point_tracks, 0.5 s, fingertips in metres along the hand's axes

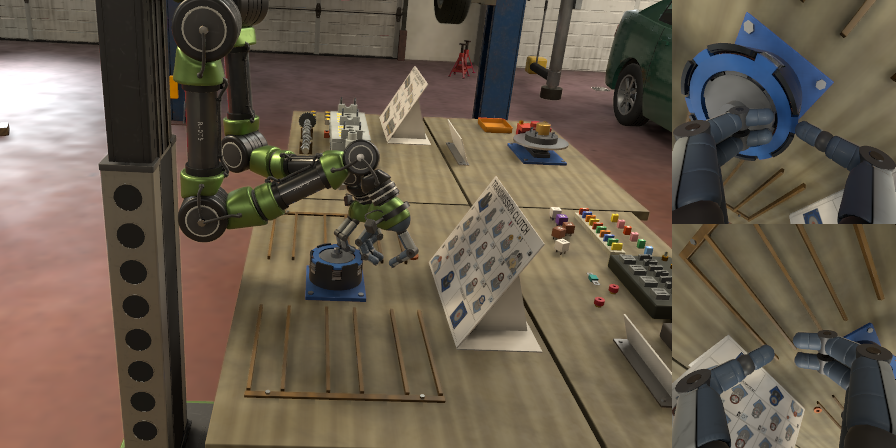R 104 86 1439, -5 92 39, -87 -23 43, 19, tips 0 -18 130, 12 17 131, -12 18 131. L 48 71 1728, -24 93 28, 82 4 56, 21, tips 0 20 129, 12 -18 130, -12 -19 130. Base. Camera 1650, 5 -92 -40
0: (388.4, 211.4, 1.392)
1: (392.1, 266.0, 1.431)
2: (375.6, 261.4, 1.447)
3 thumb: (0.000, -0.018, 0.130)
4 index: (0.012, 0.017, 0.131)
5 middle: (-0.012, 0.018, 0.131)
10: (365.5, 207.0, 1.694)
11: (360.3, 251.2, 1.740)
12: (347.2, 250.9, 1.717)
13 thumb: (0.000, 0.020, 0.129)
14 index: (0.012, -0.018, 0.130)
15 middle: (-0.012, -0.019, 0.130)
base: (0.000, 0.000, 0.000)

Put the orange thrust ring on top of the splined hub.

0: (388.3, 211.4, 1.392)
1: (392.0, 266.0, 1.431)
2: (375.6, 261.4, 1.447)
5 middle: (-0.012, 0.017, 0.131)
10: (368.2, 196.5, 1.689)
11: (366.3, 240.8, 1.743)
12: (347.5, 241.2, 1.705)
13 thumb: (0.000, 0.032, 0.129)
14 index: (0.012, -0.028, 0.130)
15 middle: (-0.012, -0.029, 0.130)
